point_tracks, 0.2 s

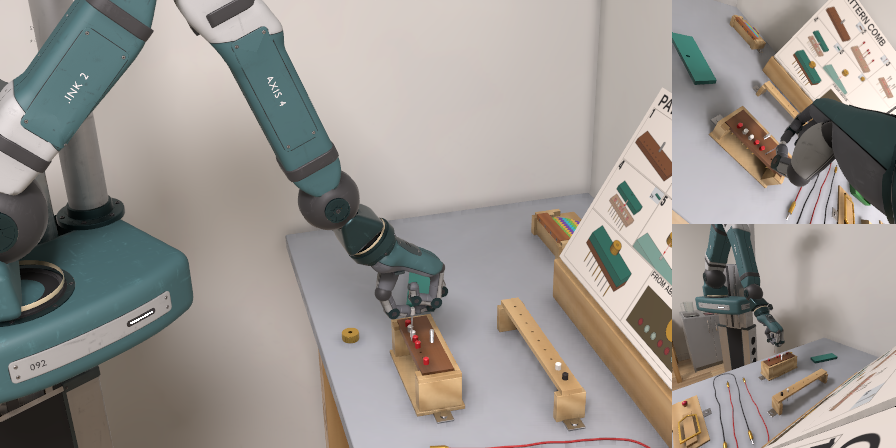R 106 128 1354, 6 90 44, 95 -18 25, 0, tips 18 36 106, 19 55 107, 6 44 65. Base. Camera 837, -6 -89 -44
0: (411.3, 238.6, 1.301)
1: (406.3, 318.6, 1.352)
2: (420.1, 315.6, 1.357)
3: (0.018, 0.036, 0.106)
4: (0.019, 0.055, 0.107)
5: (0.006, 0.044, 0.065)
base: (0.000, 0.000, 0.000)

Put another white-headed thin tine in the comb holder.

0: (413.9, 243.9, 1.303)
1: (409.1, 323.4, 1.354)
2: (422.9, 320.4, 1.359)
3: (0.018, 0.039, 0.105)
4: (0.019, 0.053, 0.106)
